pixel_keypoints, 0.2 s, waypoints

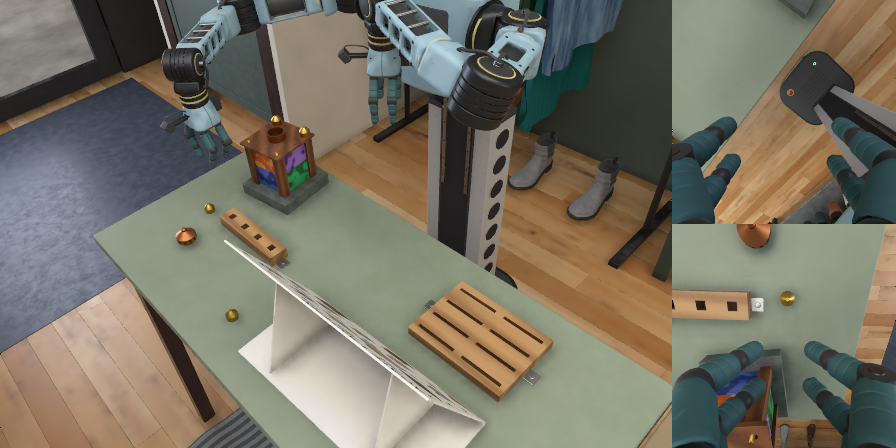R -283 -164 1323, 12 72 68, -69 -43 58, 34, tips 19 -25 131, 19 25 131, -19 25 131, -19 -25 131. L 106 -250 1212, 10 73 67, 17 -68 71, 79, tips 19 48 131, 19 -48 131, -19 -48 131, -19 48 131. Base. Camera 895, -10 -73 -67

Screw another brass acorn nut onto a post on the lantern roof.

R361373531380442529367429528t500500500i500500500m500500500r500499500 L547242500551302502546341498t500500500i500500500m500499500r500501500 B500500500
